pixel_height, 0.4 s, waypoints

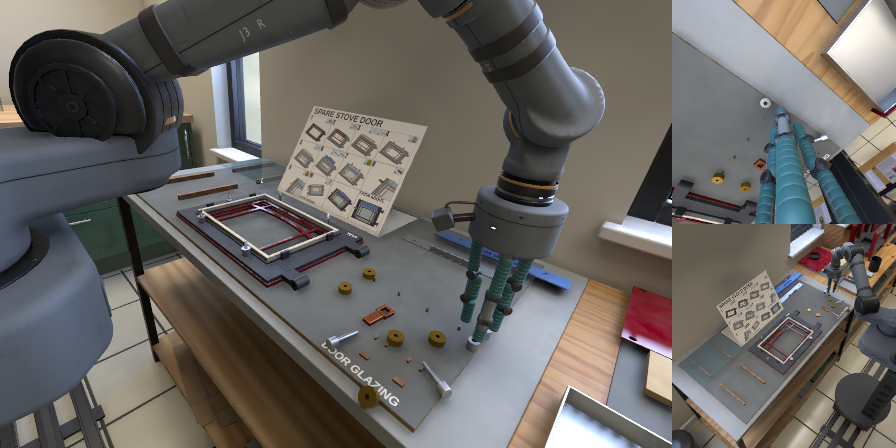R 238 323 376, 0 100 0, 58 0 -81, 30. Base. Camera 385, 3 43 90, 100 -7 0

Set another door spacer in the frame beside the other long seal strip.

R474335033 B500501500
